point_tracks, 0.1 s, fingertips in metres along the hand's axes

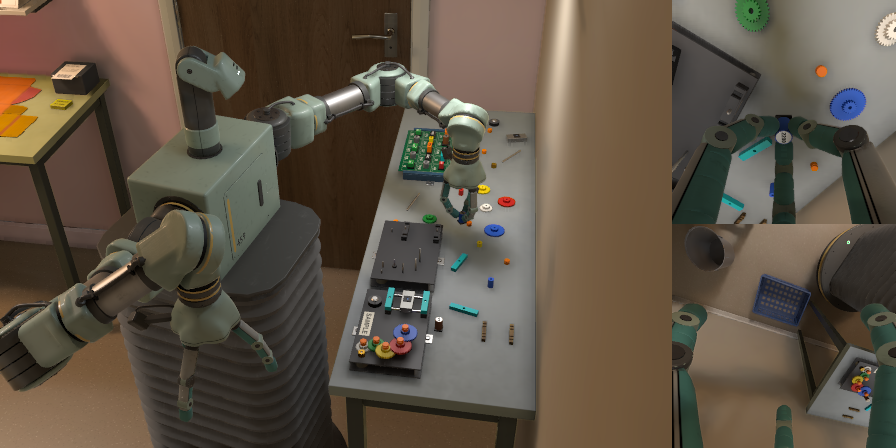R -177 215 1152, 4 81 59, 38 -56 74, 142, tips 0 -82 147, 71 41 147, -71 41 147. L 299 -27 1861, 4 81 58, 64 -47 61, 12, tips 0 13 146, 12 -7 146, -13 -8 146. Base. Camera 1164, -4 -81 -59
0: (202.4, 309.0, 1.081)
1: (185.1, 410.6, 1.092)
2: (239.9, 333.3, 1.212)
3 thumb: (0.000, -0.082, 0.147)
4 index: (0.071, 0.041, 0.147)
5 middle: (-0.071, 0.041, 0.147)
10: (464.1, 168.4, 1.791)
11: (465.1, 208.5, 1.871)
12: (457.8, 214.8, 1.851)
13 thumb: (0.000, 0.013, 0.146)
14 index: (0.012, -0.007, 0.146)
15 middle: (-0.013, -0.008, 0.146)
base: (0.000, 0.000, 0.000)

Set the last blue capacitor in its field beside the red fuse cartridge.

10: (463.0, 151.4, 1.847)
11: (463.1, 192.4, 1.922)
12: (457.7, 195.7, 1.911)
13 thumb: (0.000, 0.009, 0.144)
14 index: (0.006, -0.003, 0.143)
15 middle: (-0.006, -0.003, 0.142)
